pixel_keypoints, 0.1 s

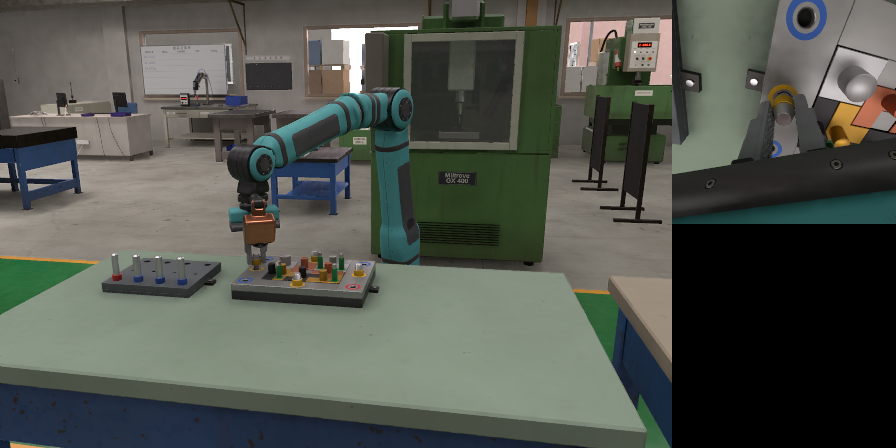R -187 80 1338, 2 97 24, 96 -8 26, 21. Camera 1331, -1 -97 -26

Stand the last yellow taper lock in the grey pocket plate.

R417480501413555502428553501
